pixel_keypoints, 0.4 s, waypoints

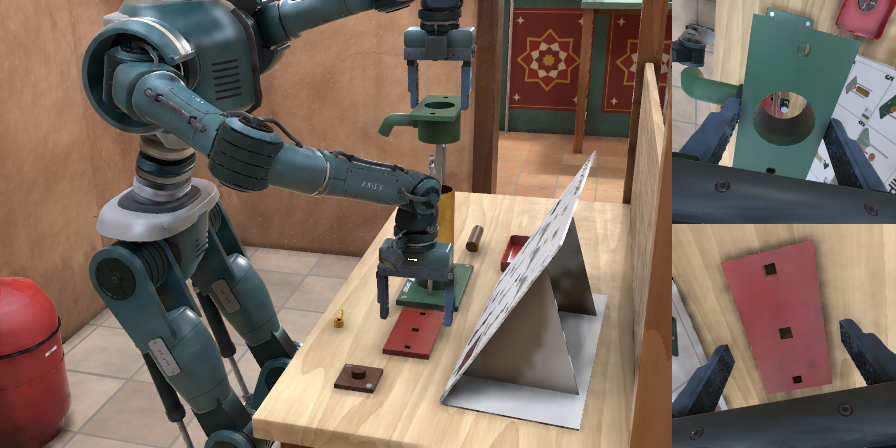R 130 145 1369, 4 93 36, -95 -7 29, 94. L 174 -205 1420, 4 93 36, 96 7 -29, 74. Base. Camera 681, -3 -93 -37

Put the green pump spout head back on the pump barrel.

R578529500613637500545626500 L602255514625363515577359512 B500500500
